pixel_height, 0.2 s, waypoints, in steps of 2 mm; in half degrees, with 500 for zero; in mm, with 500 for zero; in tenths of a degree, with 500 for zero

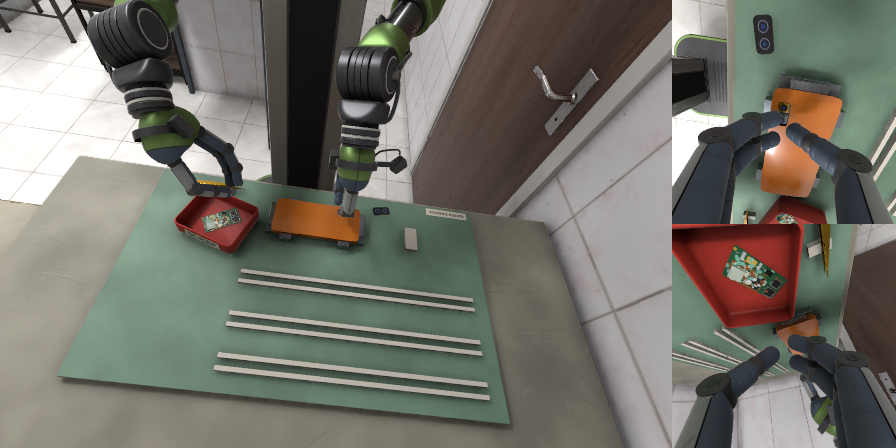R -131 434 365, 62 78 -12, 32 -11 94, 8, tips 0 -13 145, 12 12 147, -12 12 147. L 78 483 380, 0 100 3, -1 3 -100, 4, tips 0 11 144, 12 -11 146, -12 -10 145. Base. Camera 1388, 10 82 57, 99 -13 0

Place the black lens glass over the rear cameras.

R226184477500500500501t500500500i500500501m500500500 L372198451498489499508t500504502i500497501m500496501 B500500500
